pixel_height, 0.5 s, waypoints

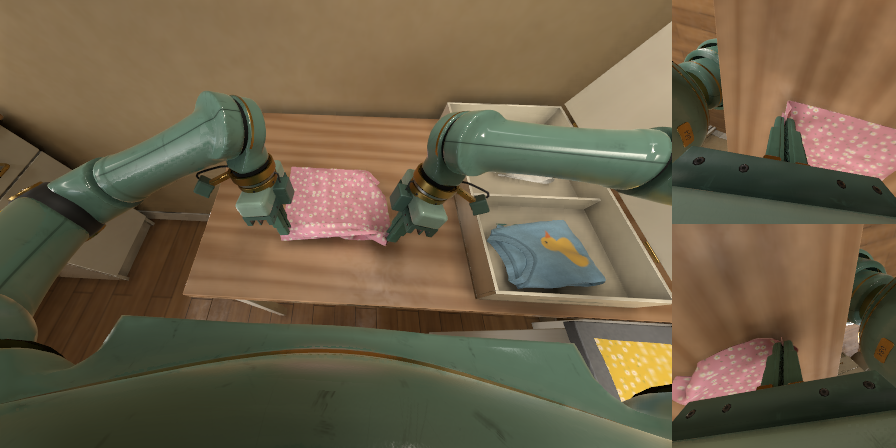R 116 414 183, -27 94 -22, -2 -23 -97, 3. L -105 407 195, 16 96 -23, 7 22 97, 3. Base. Head 3 64. Camera 460, 0 90 44, 100 0 0

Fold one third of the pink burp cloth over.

R388219026481498501497 L287215028480501501502
